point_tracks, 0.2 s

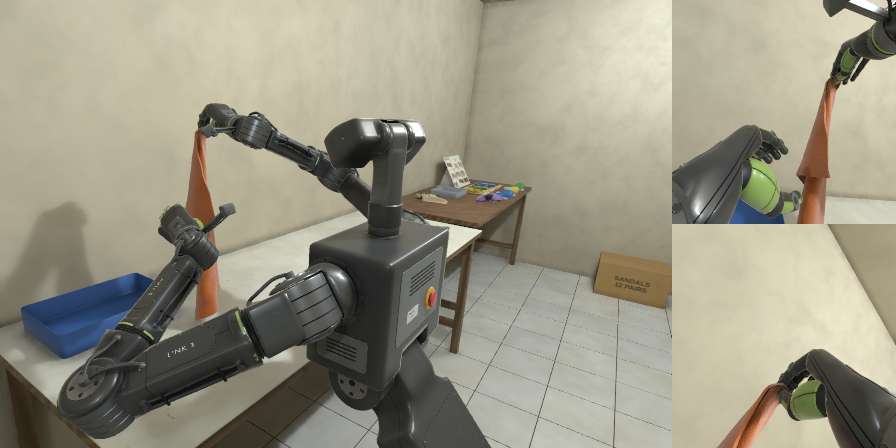R -353 -248 1107, -61 32 73, -33 -94 13, 0, tips 15 49 121, 21 59 126, 4 58 124, -12 53 122, -27 54 110. L -349 -2 1005, -4 11 99, 76 65 -4, 54, tips 15 -12 124, 21 -81 125, 4 -82 125, -13 -82 121, -28 -84 109. Base. Camera 1438, 5 -96 -27
0: (222.1, 107.9, 1.019)
1: (205.0, 134.4, 1.105)
2: (202.9, 127.7, 1.108)
3: (0.015, 0.049, 0.121)
4: (0.021, 0.059, 0.126)
5: (0.004, 0.058, 0.124)
6: (-0.012, 0.053, 0.122)
7: (-0.027, 0.054, 0.110)
10: (175.3, 216.0, 0.886)
11: (203.7, 232.2, 1.004)
12: (181.1, 212.6, 1.007)
13: (0.015, -0.012, 0.124)
14: (0.021, -0.081, 0.125)
15: (0.004, -0.082, 0.125)
16: (-0.013, -0.082, 0.121)
17: (-0.028, -0.084, 0.109)
base: (0.000, 0.000, 0.000)

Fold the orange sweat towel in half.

0: (222.1, 107.9, 1.019)
1: (205.0, 134.4, 1.105)
2: (202.9, 127.6, 1.108)
3: (0.019, 0.070, 0.108)
4: (0.020, 0.039, 0.117)
5: (0.005, 0.050, 0.121)
6: (-0.013, 0.053, 0.122)
7: (-0.027, 0.055, 0.110)
10: (175.2, 216.0, 0.886)
11: (203.7, 232.2, 1.003)
12: (181.0, 212.6, 1.007)
